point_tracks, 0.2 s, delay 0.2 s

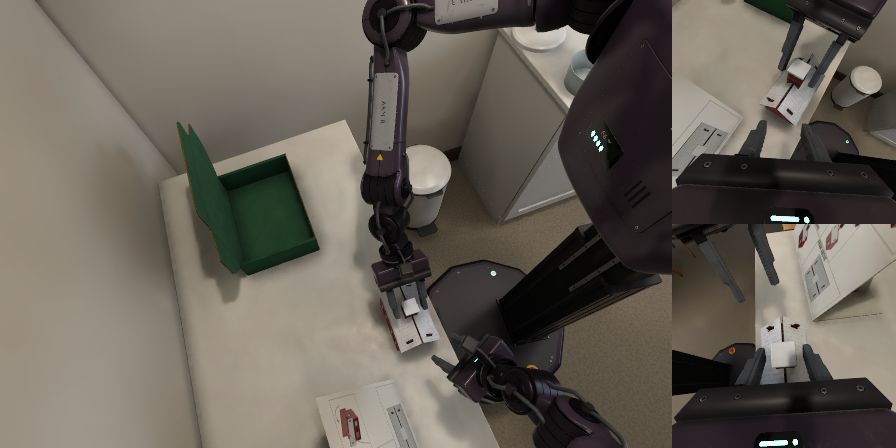R 160 181 860, 26 89 38, -95 30 -5, 53. L 224 253 794, -34 0 94, 70 -67 25, 49. Base. Camera 994, -9 -43 -90
0: (397.6, 259.3, 0.814)
1: (424.5, 301.2, 0.861)
2: (393.1, 311.8, 0.858)
10: (489.1, 370.3, 0.681)
11: (457.4, 336.6, 0.802)
12: (435.9, 362.1, 0.785)
base: (0.000, 0.000, 0.000)

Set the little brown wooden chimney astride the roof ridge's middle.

0: (396.5, 250.0, 0.796)
1: (424.1, 293.4, 0.843)
2: (391.9, 304.2, 0.839)
10: (490.9, 371.1, 0.676)
11: (458.8, 337.0, 0.797)
12: (437.1, 362.7, 0.780)
